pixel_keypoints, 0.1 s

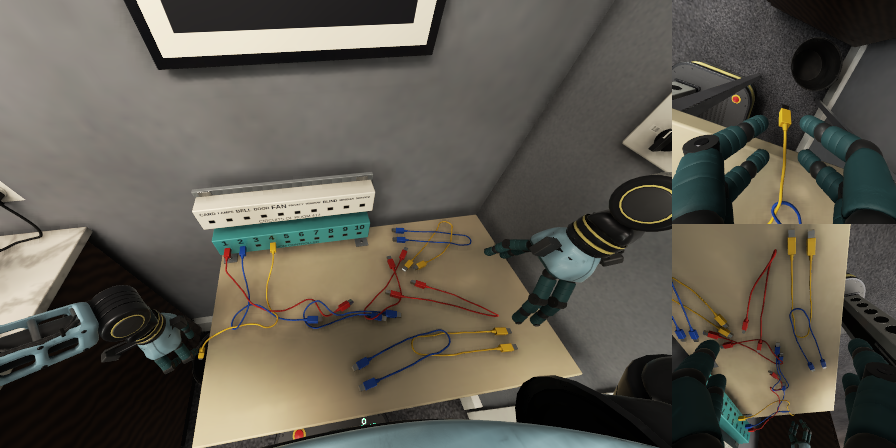R 326 107 466, -26 61 75, -2 77 -64, 112, tips 18 -66 131, 19 66 131, -19 66 131, -19 -66 131. L -357 287 587, 0 64 77, -51 -66 55, 27, tips 19 22 131, 19 -22 131, -19 -22 131, -19 22 131. Base. Camera 1449, 0 -63 -77

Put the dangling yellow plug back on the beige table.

R737533499t500500500i500500500m500500500r500500500 L319660504346671501349695508t500500500m500500500r500501500 B500500500
